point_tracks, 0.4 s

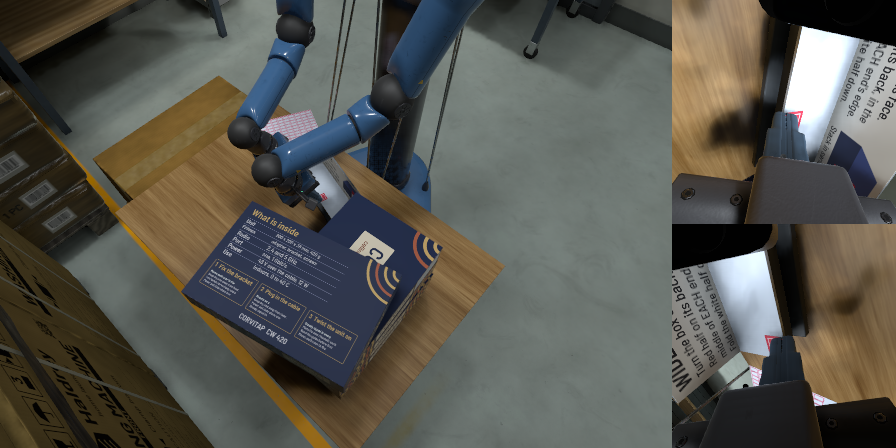R -121 -169 1207, 44 21 87, -74 63 23, 0. L -54 -72 1149, 44 21 87, 74 -63 -22, 0. Base. Camera 1694, -1 -50 -86
0: (267.9, 148.1, 1.102)
1: (295.0, 161.2, 1.204)
2: (289.9, 165.8, 1.209)
10: (291.5, 183.3, 1.044)
11: (317.6, 194.1, 1.146)
12: (312.2, 198.8, 1.151)
base: (0.000, 0.000, 0.000)

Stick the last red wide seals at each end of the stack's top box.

0: (258.8, 148.5, 1.065)
1: (287.7, 163.8, 1.166)
2: (282.2, 168.1, 1.171)
10: (290.3, 175.5, 0.999)
11: (310.6, 188.7, 1.110)
12: (305.2, 194.1, 1.110)
